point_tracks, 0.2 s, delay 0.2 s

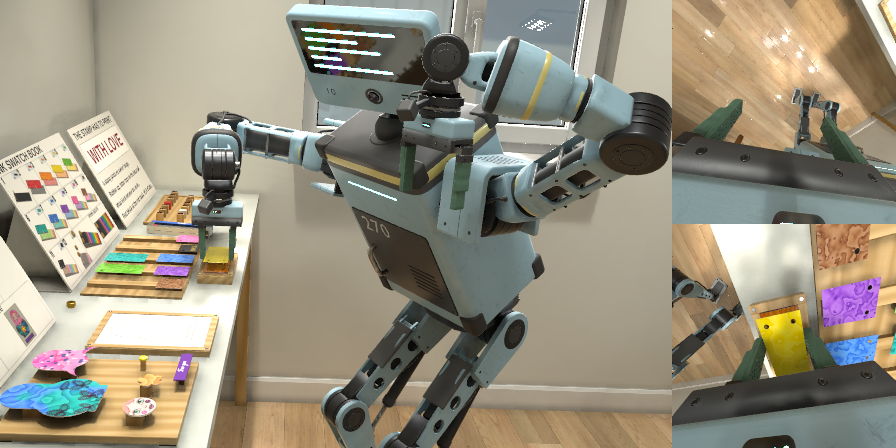R -273 68 1572, -6 96 28, -100 -4 -8, 53. L 149 -50 1082, -7 96 28, -56 -27 78, 110. Base. Camera 1378, 7 -96 -28
0: (216.9, 202.2, 1.539)
1: (232.3, 253.4, 1.575)
2: (200.0, 252.2, 1.569)
10: (438.1, 115.1, 1.048)
11: (403.2, 182.1, 1.133)
12: (458.7, 201.3, 1.031)
base: (0.000, 0.000, 0.000)

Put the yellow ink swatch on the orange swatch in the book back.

0: (216.8, 206.5, 1.542)
1: (231.2, 257.5, 1.577)
2: (200.8, 256.4, 1.572)
